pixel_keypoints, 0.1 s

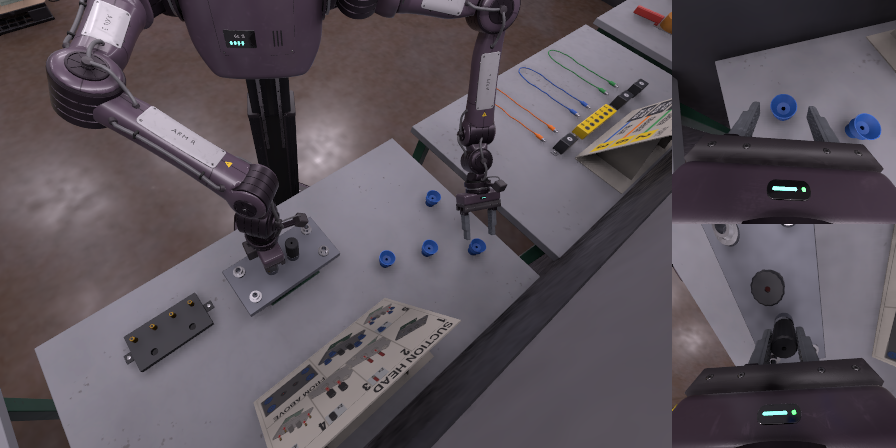R -163 88 833, -6 48 88, 48 78 -39, 33. L 415 26 986, 14 97 22, -97 17 -16, 68. Base. Camera 923, 6 -48 -88

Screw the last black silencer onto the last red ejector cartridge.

R427521505432548496435558512 L640451500 B500500500
